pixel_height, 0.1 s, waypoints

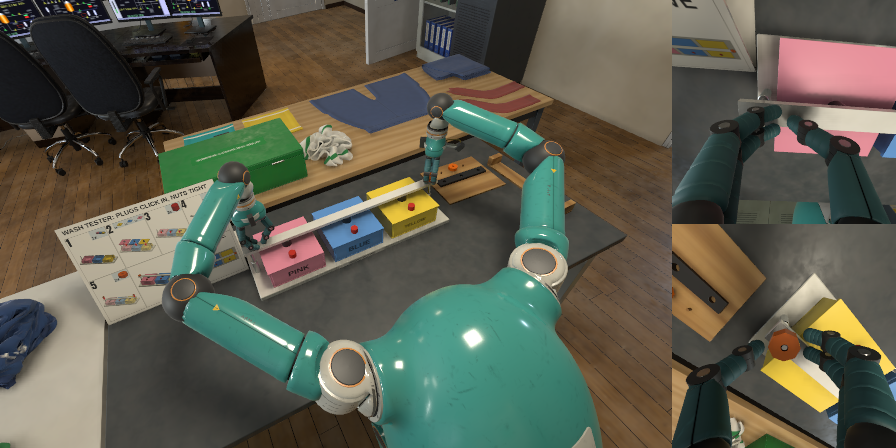R 251 703 891, 1 100 -1, -32 0 -95, 43, tips 0 -30 145, 12 29 146, -12 29 147. L -283 708 646, 0 100 1, 90 -1 44, 6, tips 0 12 145, 12 -11 146, -12 -11 146. Base. Camera 850, -6 71 70, 100 9 0

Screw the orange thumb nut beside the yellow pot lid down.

R430174147500575499500t500500500i500500500m500500500 L258241140500499500501t500500500i500500500m500499500 B500500501
